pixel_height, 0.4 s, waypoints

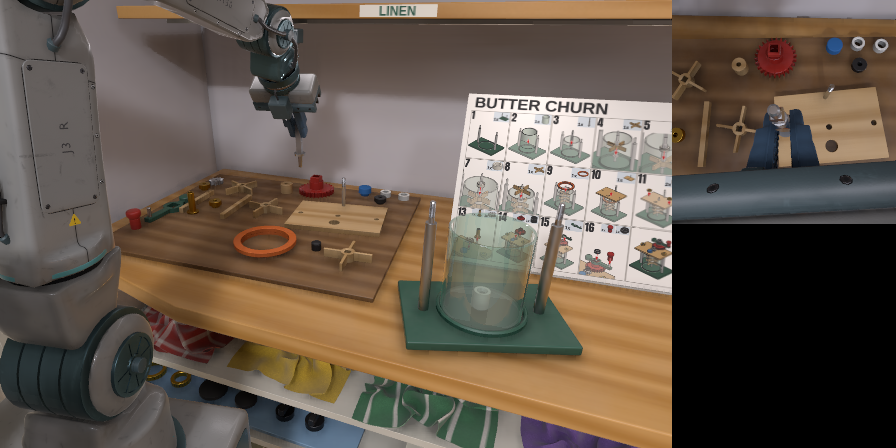R -72 194 855, 15 80 58, 97 -1 -24, 10. Base. Camera 390, 0 42 91, 100 0 0

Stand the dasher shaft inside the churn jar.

R344097270495493502490 B500500500
